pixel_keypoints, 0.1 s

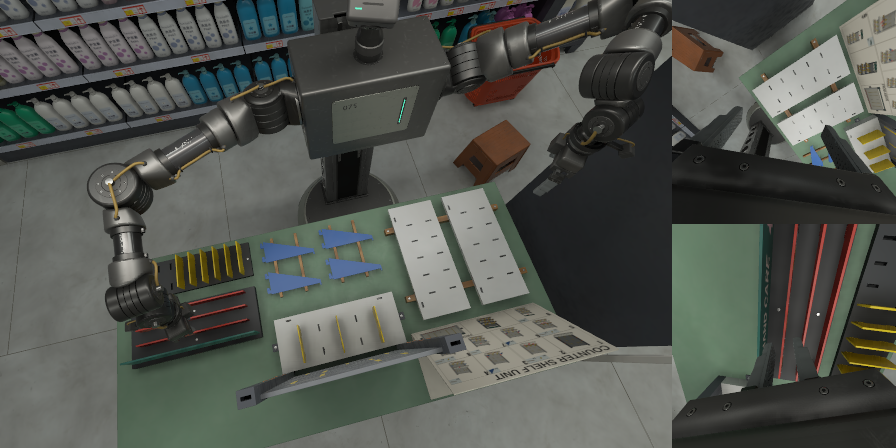R -413 281 938, -1 46 89, -54 -75 38, 26. L 522 -128 829, 1 36 93, -52 80 -30, 110. Base. Camera 1109, -1 -36 -93

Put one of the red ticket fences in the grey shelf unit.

R324646512345666513342644513 L742379500 B500500500
